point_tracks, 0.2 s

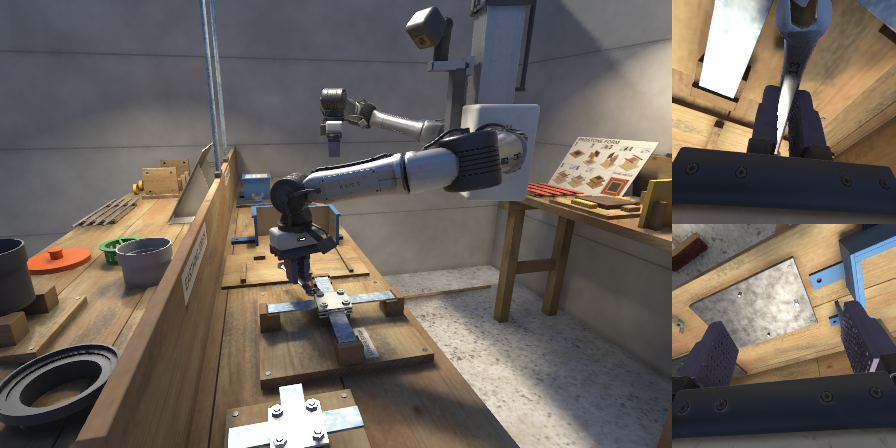R -5 -251 1262, 0 96 29, -1 29 -96, 94. L -81 106 756, 1 95 30, -86 16 -48, 13. Base. Camera 394, 0 -96 -29
0: (333.3, 115.0, 1.227)
1: (333.7, 149.3, 1.317)
2: (333.2, 152.7, 1.208)
10: (294.0, 218.5, 0.720)
11: (289.0, 275.4, 0.748)
12: (303.6, 271.8, 0.764)
base: (0.000, 0.000, 0.000)

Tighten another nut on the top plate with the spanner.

0: (333.4, 115.1, 1.227)
1: (333.8, 149.3, 1.317)
2: (333.2, 152.7, 1.208)
10: (297.7, 217.6, 0.723)
11: (295.4, 273.5, 0.754)
12: (304.3, 271.6, 0.763)
